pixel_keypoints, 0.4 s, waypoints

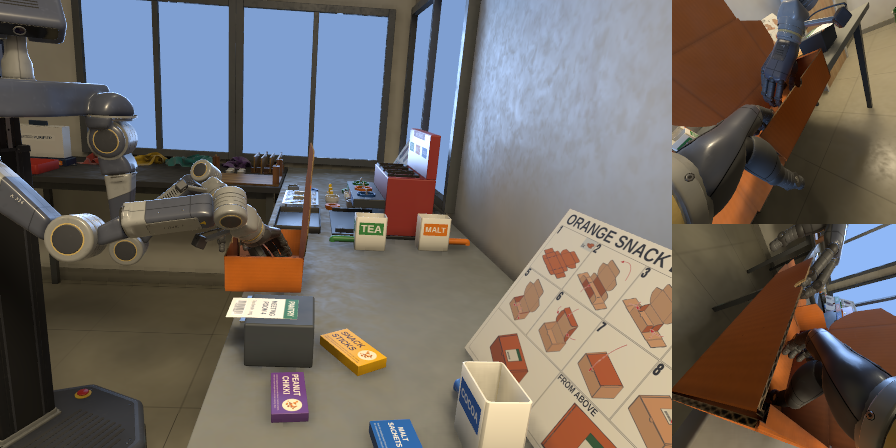R -141 114 1142, 45 84 31, -8 -30 95, 61, tips 11 11 124, 20 86 125, 4 88 125, -13 89 122, -27 91 109. L -267 59 1273, 9 100 -1, -77 8 64, 89, tips 15 5 124, 21 -100 125, 4 -99 125, -12 -99 122, -28 -99 105. Base. Camera 1204, 6 -97 -25

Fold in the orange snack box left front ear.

R414512500439587497440564503t504496500i501501500m500500500r500500500l500500500 L404455515396523513419520516t500500500i501501500m500500500r500500500l500500500 B500500500
